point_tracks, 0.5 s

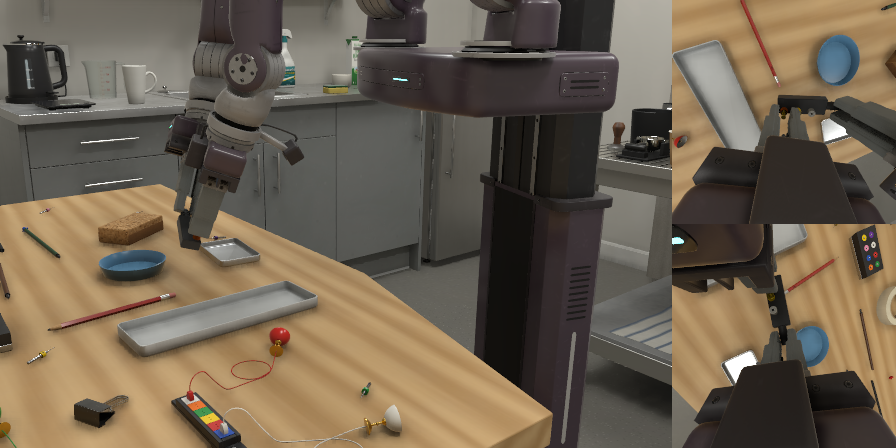R -218 -28 990, -18 97 -16, -90 -23 -38, 12. L -183 -1 914, -36 87 34, -13 -41 90, 15. Base. Camera 355, 0 -96 -27
0: (203.6, 126.9, 1.009)
1: (197.1, 206.6, 0.995)
2: (176.1, 201.6, 0.984)
10: (227.7, 142.3, 0.874)
11: (201.0, 217.4, 0.930)
12: (199.8, 227.9, 0.898)
base: (0.000, 0.000, 0.000)

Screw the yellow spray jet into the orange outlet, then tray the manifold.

0: (203.6, 126.9, 1.009)
1: (195.5, 206.2, 0.994)
2: (177.8, 202.0, 0.984)
10: (227.4, 142.6, 0.873)
11: (198.8, 218.0, 0.925)
12: (201.8, 227.6, 0.902)
